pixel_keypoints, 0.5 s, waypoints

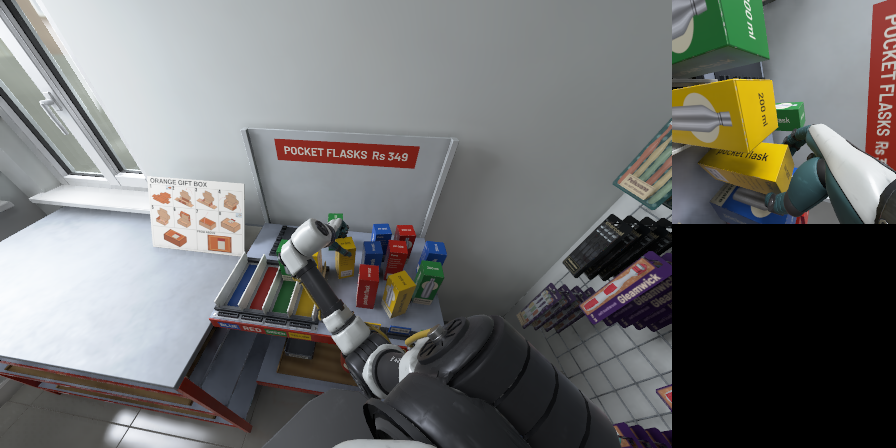R 28 69 738, 62 49 61, -23 -63 74, 62, tips 15 8 125, 23 86 126, 6 84 126, -10 40 66, -22 39 59. Base. Head -40 40. Camera 674, 0 -76 -65

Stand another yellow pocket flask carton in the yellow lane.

R484506505511543510505520499t500504500i500493500m500495500r500500500l500500500 B500500500 E501500
